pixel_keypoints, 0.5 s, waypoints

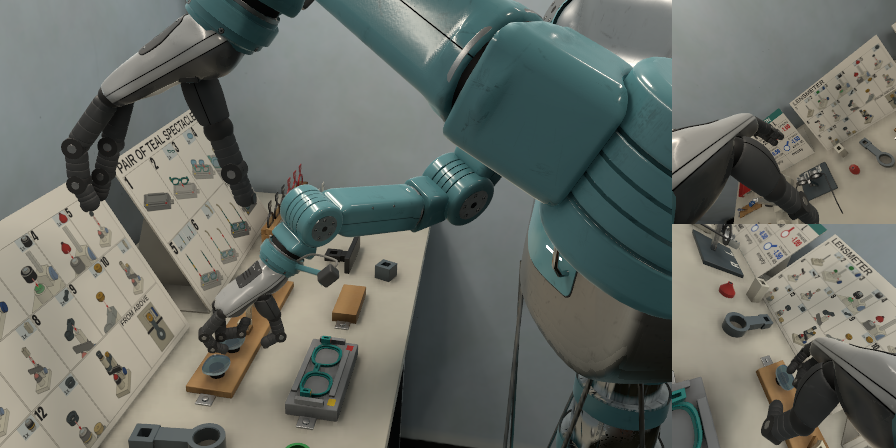R -131 184 938, -1 91 41, -96 11 -27, 29, tips 16 17 107, 16 77 107, 6 43 74. L -131 -26 510, -1 91 40, 100 2 -3, 96, tips 15 12 123, 21 -106 124, 4 -106 125. Base. Camera 1361, 1 -91 -41

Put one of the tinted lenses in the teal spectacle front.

R375586505396697494367693515t500500500i500500500m500500499 L317213500 B500500500
